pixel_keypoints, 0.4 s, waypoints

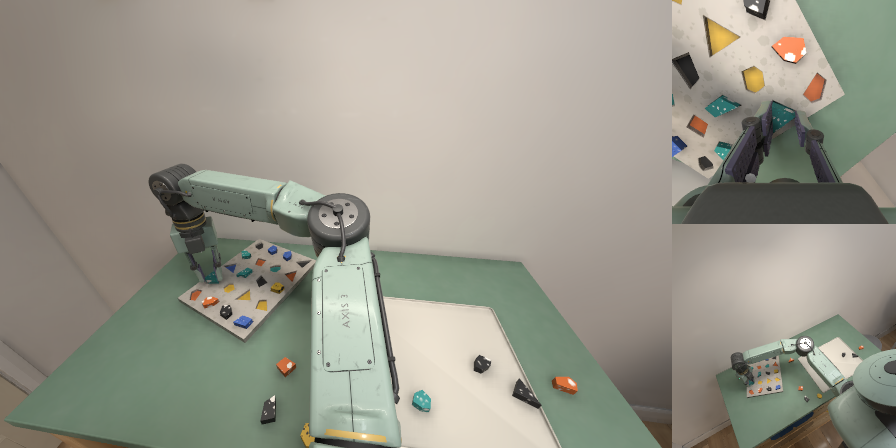R -326 126 633, 0 84 54, -91 22 -35, 28. Base. Camera 492, 0 -84 -54

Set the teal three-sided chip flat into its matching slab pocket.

R360518508383571505366578509 B500500500
